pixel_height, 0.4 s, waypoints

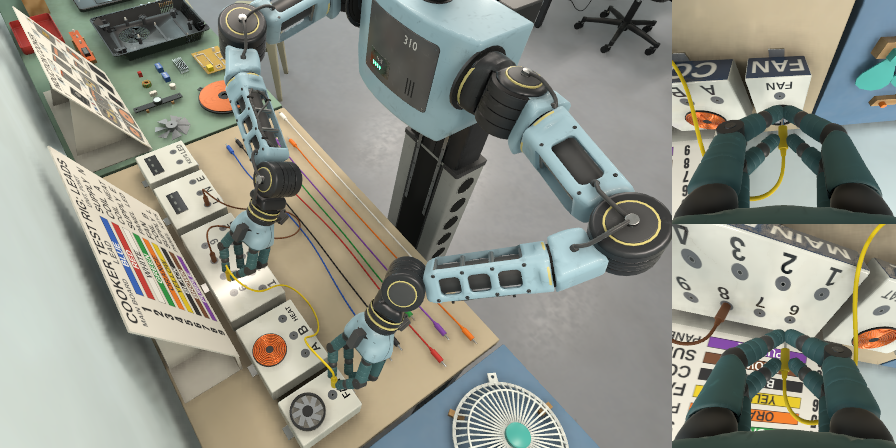R -170 792 479, -40 85 -33, 74 9 -67, 0, tips 19 -5 131, 19 7 131, -19 12 131, -19 -11 131. L 48 792 263, -38 85 -36, 56 -10 -82, 0, tips 18 5 131, 19 -7 131, -19 -12 132, -19 10 132. Base. Camera 912, 3 80 60, 100 -4 0

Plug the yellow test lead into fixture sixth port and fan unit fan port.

R237272101498500497500t500503499i500495498m500491497r500508497 L344378099503500504500t500497499i500505498m500508497r500492497 B500500500
